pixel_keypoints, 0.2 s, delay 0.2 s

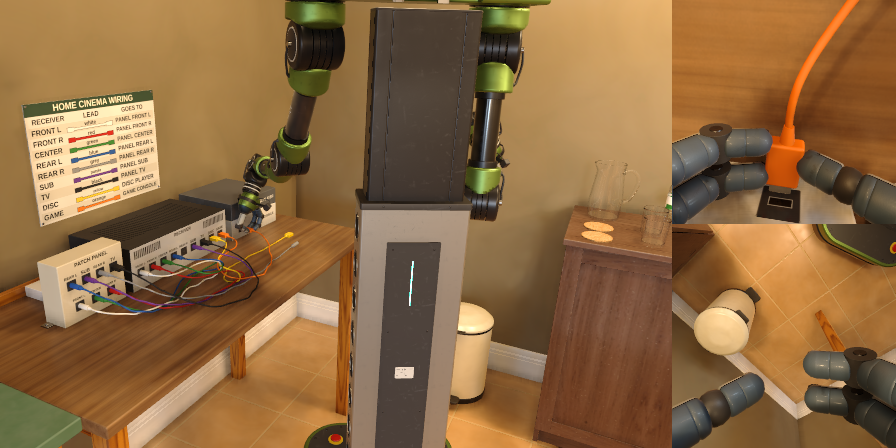R 469 -115 1827, -12 89 43, -85 13 -50, 23, tips 0 -20 129, 12 20 131, -12 19 130. L -306 28 2000, -5 90 44, -48 37 -80, 15, tips 0 16 127, 12 -15 129, -12 -16 130. Base. Camera 726, 3 -94 -33

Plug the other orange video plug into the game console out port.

R652393500647444499640446501t500500500i500500500m500500500 L410463503409511505412509499t500485492i500515492m500514493 B500500500
